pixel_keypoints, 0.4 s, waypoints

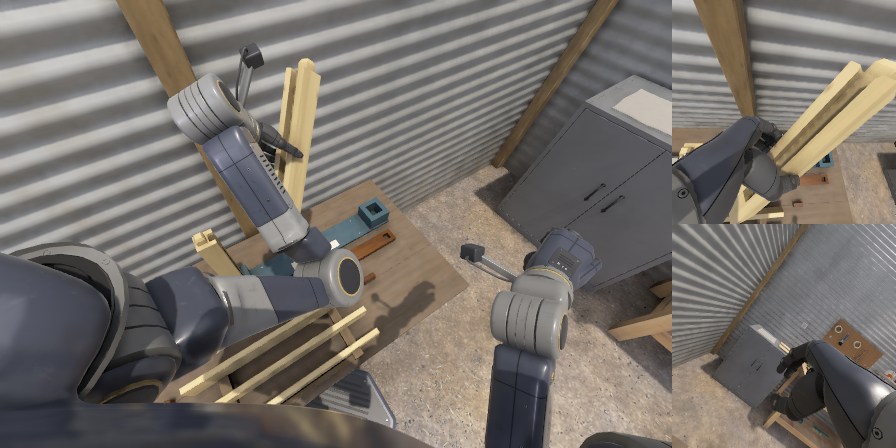R 385 55 503, 43 15 89, 62 -77 -17, 31, tips 15 24 124, 24 70 125, 7 70 126, -10 40 66, -22 39 59. L -100 -155 571, 65 20 74, 66 33 -67, 44, tips 15 -17 124, 20 -77 125, 3 -76 125, -13 -74 122, -29 -71 109. Base. Camera 1648, 0 -55 -83

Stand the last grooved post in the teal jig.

R706553581682568563699543566t500501500i500500501m500500500r500500500l500500500 L407378567461414568449408547t504447476i501531490m502520493r501509498l501500500 B500500500
